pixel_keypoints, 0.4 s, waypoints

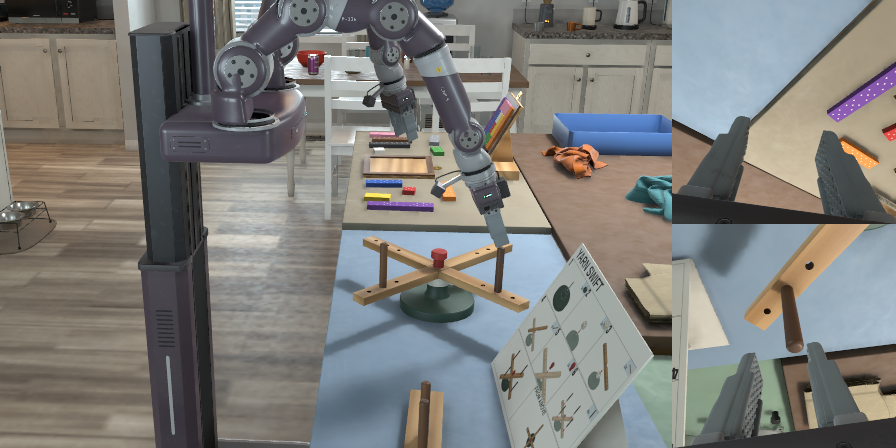R 331 24 1632, 35 88 32, 0 -34 94, 38. L 185 -241 2120, 28 84 46, -44 -31 84, 54. Base. Camera 808, 0 -94 -34

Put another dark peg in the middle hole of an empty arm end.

R614436462632527460632512461 L557301500 B500500500
